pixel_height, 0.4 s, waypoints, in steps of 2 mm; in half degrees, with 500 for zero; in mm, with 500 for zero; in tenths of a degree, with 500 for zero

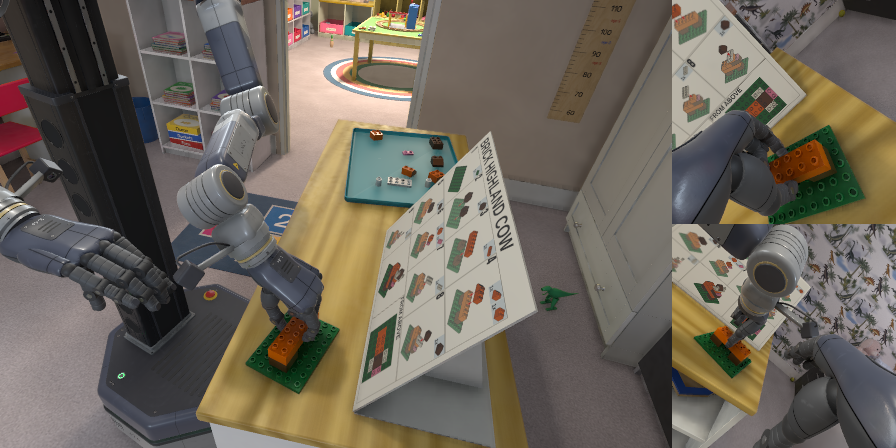R -243 384 334, 42 90 -14, 89 -44 -14, 96, tips 15 -12 123, 21 106 124, 4 106 125, -13 107 122, -28 104 102. L -37 488 367, 3 100 1, -94 2 35, 13, tips 11 -28 123, 15 -67 125, 7 -45 63, -10 -43 56, -22 -42 51. Base. Camera 1311, 3 61 80, 100 -6 0

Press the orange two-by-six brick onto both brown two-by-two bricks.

R129296463500500500500i500500500r500500500 L294328411502499501503t500503500i500498500m500500500r500500500l500500500 B500500500
